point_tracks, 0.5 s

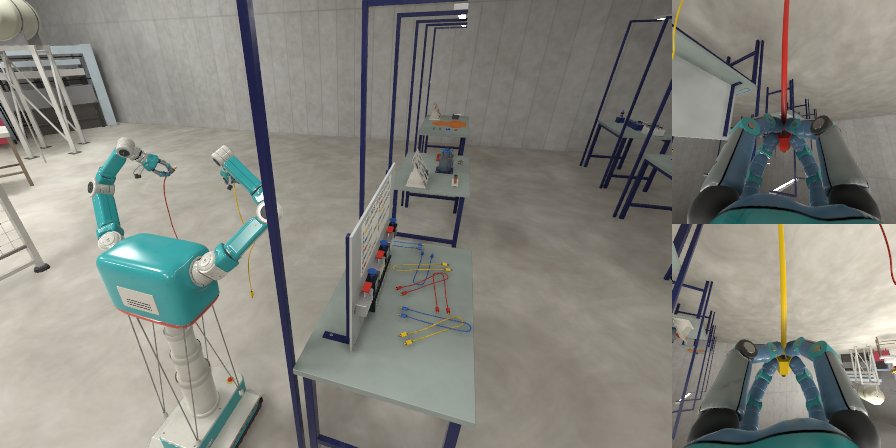R -472 -204 1522, -10 31 95, -79 -60 11, 13, tips 0 -9 121, 9 0 121, 0 17 123, -17 0 123. L -833 -255 1639, 52 41 75, -85 36 39, 12, tips 0 9 121, 9 0 121, 0 -17 123, -17 0 123. Base. Camera 1230, -2 -88 -48
0: (227.3, 166.6, 1.409)
1: (235.5, 180.9, 1.521)
2: (230.1, 176.7, 1.524)
3: (0.000, -0.009, 0.121)
4: (0.009, 0.000, 0.121)
5: (0.000, 0.017, 0.123)
6: (-0.017, 0.000, 0.123)
10: (144.5, 158.3, 1.549)
11: (165.5, 173.0, 1.645)
12: (169.7, 170.3, 1.633)
13: (0.000, 0.009, 0.121)
14: (0.009, 0.000, 0.121)
15: (0.000, -0.017, 0.123)
16: (-0.017, 0.000, 0.123)
base: (0.000, 0.000, 0.000)

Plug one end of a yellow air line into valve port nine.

0: (227.6, 166.5, 1.409)
1: (234.7, 180.0, 1.521)
2: (231.4, 177.5, 1.523)
3: (0.000, 0.010, 0.108)
4: (-0.018, 0.000, 0.100)
5: (0.000, -0.014, 0.101)
6: (0.014, 0.000, 0.101)
10: (144.6, 158.3, 1.548)
11: (166.4, 172.5, 1.642)
12: (169.0, 170.8, 1.635)
13: (0.000, -0.008, 0.109)
14: (-0.018, 0.000, 0.100)
15: (0.000, 0.014, 0.101)
16: (0.014, 0.000, 0.101)
base: (-0.158, -0.026, 0.227)
